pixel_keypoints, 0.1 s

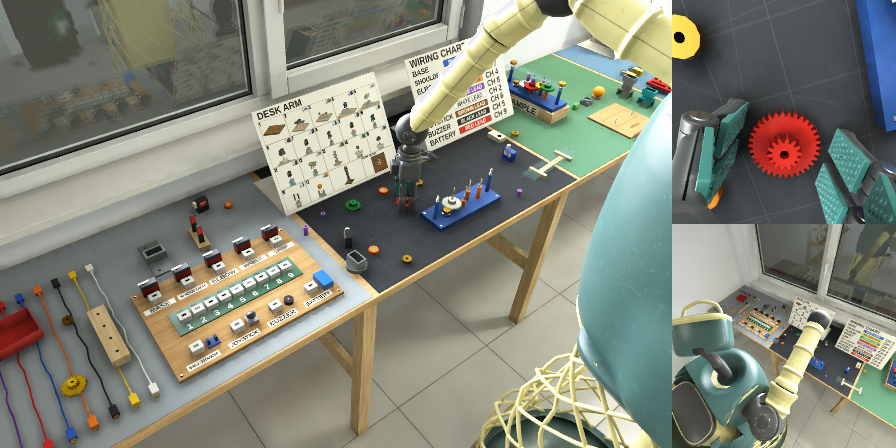R 201 -75 1592, 0 75 66, 5 66 -75, 66. Base. Camera 1017, 0 -75 -66

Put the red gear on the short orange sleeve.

R571410500566451495569470506 B500500500
